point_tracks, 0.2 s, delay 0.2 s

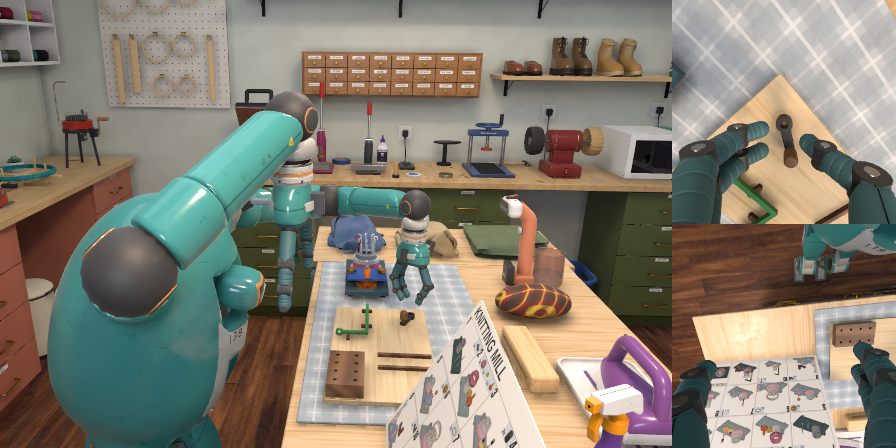R -62 81 803, 0 95 31, 10 -30 95, 126, tips 0 -75 146, 12 74 147, -12 74 147. L 187 179 1348, 0 95 30, 68 22 -70, 29, tips 0 23 145, 12 -22 146, -12 -22 146. Base. Camera 1540, 1 -95 -30
0: (291.2, 199.2, 0.766)
1: (283.7, 298.9, 0.734)
2: (300.5, 259.2, 0.872)
3: (0.000, -0.075, 0.146)
4: (0.012, 0.074, 0.147)
5: (-0.012, 0.074, 0.147)
10: (412.4, 249.8, 1.312)
11: (418.0, 298.2, 1.332)
12: (402.8, 292.0, 1.365)
13: (0.000, 0.023, 0.145)
14: (0.012, -0.022, 0.146)
15: (-0.012, -0.022, 0.146)
base: (0.000, 0.000, 0.000)

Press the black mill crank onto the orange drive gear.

0: (291.3, 199.2, 0.767)
1: (283.8, 298.9, 0.734)
2: (300.5, 259.2, 0.873)
10: (412.8, 263.1, 1.321)
11: (418.2, 311.1, 1.340)
12: (403.3, 304.5, 1.374)
14: (0.012, -0.022, 0.147)
